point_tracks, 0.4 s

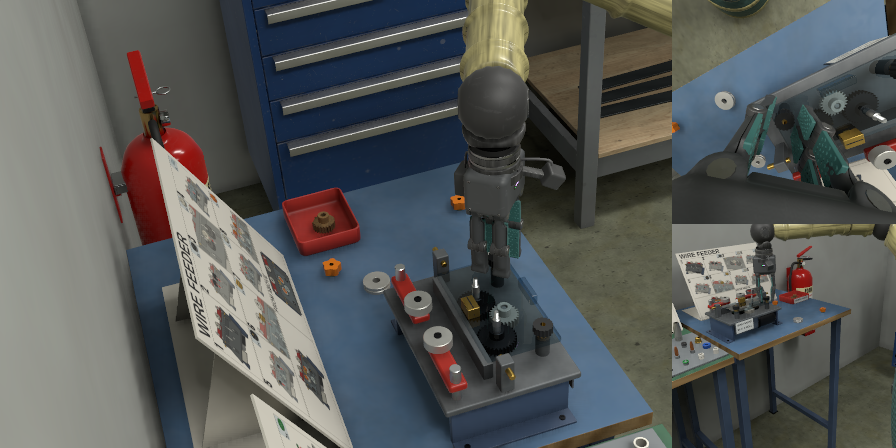R 212 37 1360, 11 79 61, -44 59 -68, 32. Camera 1009, -11 -79 -61
0: (493.7, 177.5, 1.287)
1: (501.6, 239.7, 1.377)
2: (488.7, 263.4, 1.342)

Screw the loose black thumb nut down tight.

0: (493.6, 177.9, 1.286)
1: (485.7, 241.1, 1.379)
2: (505.1, 262.7, 1.339)
